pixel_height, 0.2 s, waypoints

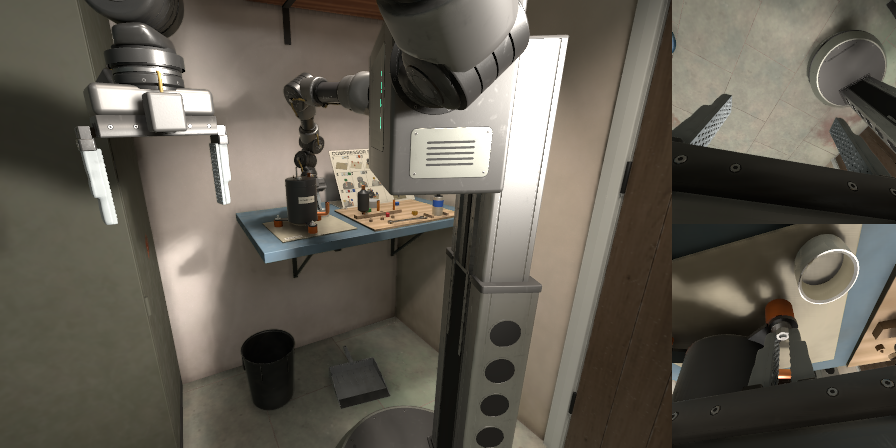R -86 299 1250, 22 89 -40, 89 0 47, 13. L -191 73 352, 0 100 0, 74 0 68, 110. Base. Camera 356, -1 28 96, 100 3 0

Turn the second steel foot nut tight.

R316207057500559500487 L171201283500500500500 B500500500
